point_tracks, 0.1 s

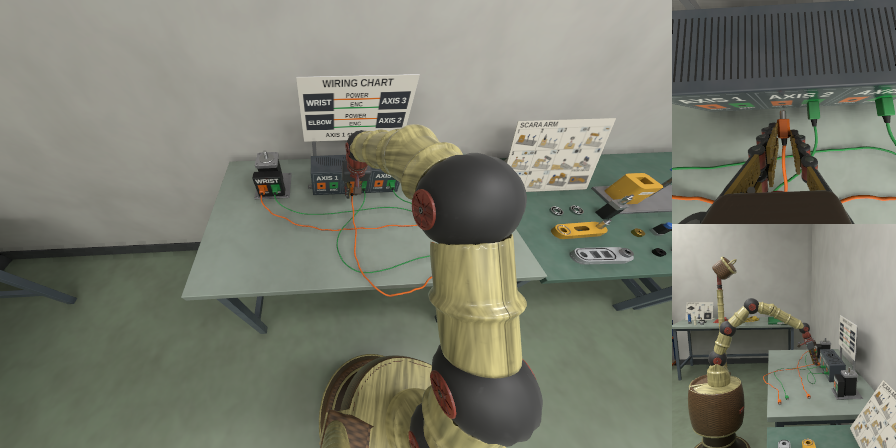R 64 -128 882, -2 31 95, 100 -4 3, 19. Camera 702, 0 -60 -80
0: (354.3, 174.7, 0.768)
1: (346.3, 190.6, 0.881)
2: (356.1, 190.3, 0.882)

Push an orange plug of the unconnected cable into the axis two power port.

0: (353.6, 173.4, 0.772)
1: (348.2, 189.2, 0.886)
2: (353.2, 189.1, 0.886)
